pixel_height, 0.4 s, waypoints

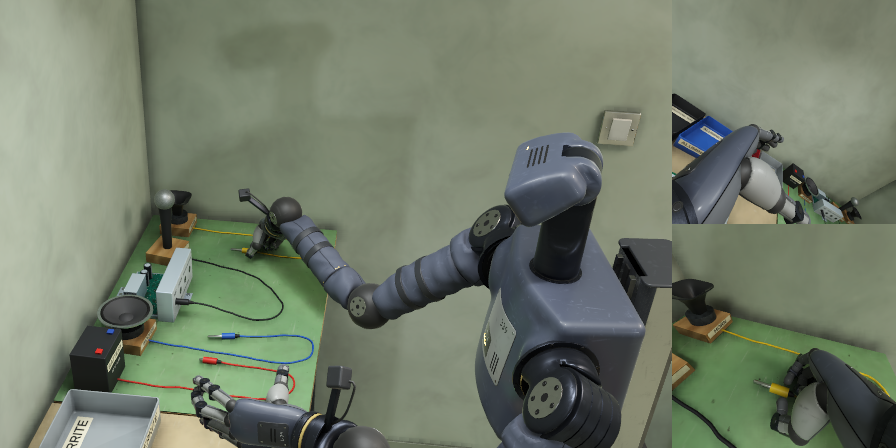R -157 1123 1704, -48 88 -3, 15 12 98, 10, tips 17 29 106, 18 65 108, 7 43 74, -10 40 66, -22 39 60. L -91 776 861, -30 18 94, 95 0 31, 96, tips 15 12 123, 21 -106 124, 4 -106 125, -13 -107 122, -28 -104 102. Base. Camera 1128, 3 52 86, 100 -5 0

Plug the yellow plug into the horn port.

R248254000500500500499t500500500i500500500m500500500r500500500l500500500 L241378352 B500500500
